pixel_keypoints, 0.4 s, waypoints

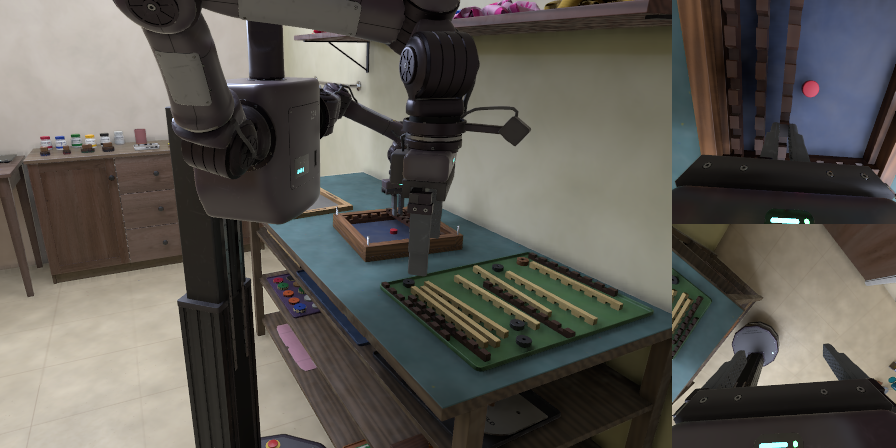R 110 25 578, 0 94 34, -31 32 -89, 110. L 222 -44 1708, 1 95 30, -95 10 -28, 12. Base. Camera 608, 0 -94 -34

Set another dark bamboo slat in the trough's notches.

R595384500595504500580561500 L561436502557485504562484502 B500500500
